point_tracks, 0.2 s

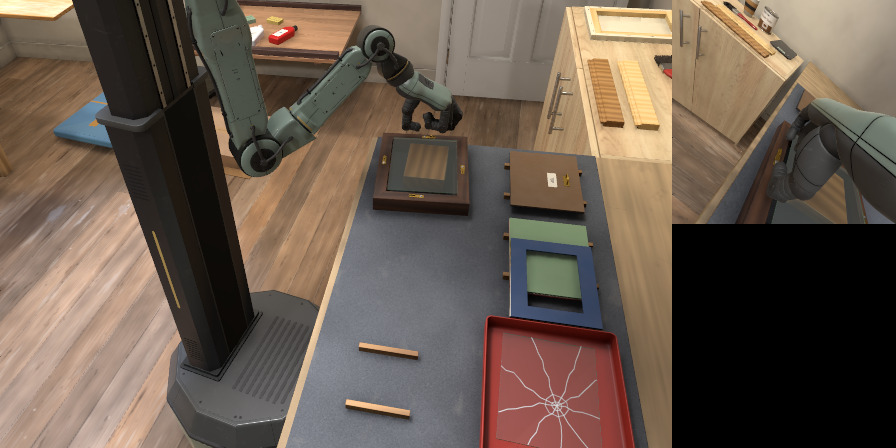R 224 -219 1380, 7 75 66, 98 6 -17, 27, tips 22 25 129, 22 88 130, 8 52 90, -13 48 79. Base. Camera 831, -4 -74 -67
0: (431.3, 85.6, 1.300)
1: (419.3, 130.8, 1.384)
2: (439.1, 131.4, 1.376)
3: (0.022, 0.025, 0.129)
4: (0.022, 0.088, 0.130)
5: (0.008, 0.052, 0.090)
6: (-0.013, 0.048, 0.079)
base: (0.000, 0.000, 0.000)

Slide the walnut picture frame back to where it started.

0: (431.1, 86.6, 1.301)
1: (419.2, 131.8, 1.384)
2: (439.0, 132.4, 1.377)
3: (0.022, 0.024, 0.129)
4: (0.022, 0.088, 0.131)
